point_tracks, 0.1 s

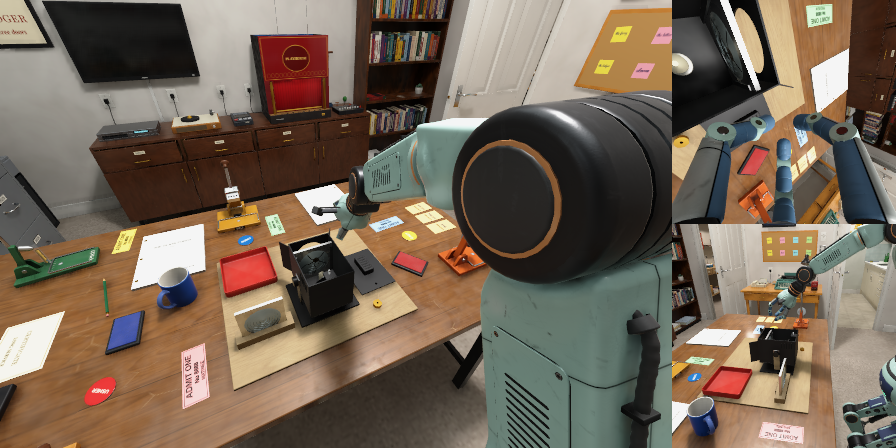R 26 -1 736, -16 29 94, 40 -85 33, 26, tips 0 -21 146, 19 10 147, -19 10 146. Base. Camera 1431, 0 -80 -60
0: (354.4, 207.8, 0.622)
1: (341.0, 229.7, 0.728)
2: (347.5, 215.5, 0.743)
3: (0.000, -0.021, 0.146)
4: (0.019, 0.010, 0.147)
5: (-0.019, 0.010, 0.146)
base: (0.000, 0.000, 0.000)

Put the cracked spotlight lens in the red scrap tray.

0: (337.4, 201.9, 0.628)
1: (330.5, 233.3, 0.720)
2: (330.9, 218.1, 0.743)
3: (0.000, -0.021, 0.147)
4: (0.019, 0.011, 0.147)
5: (-0.019, 0.011, 0.147)
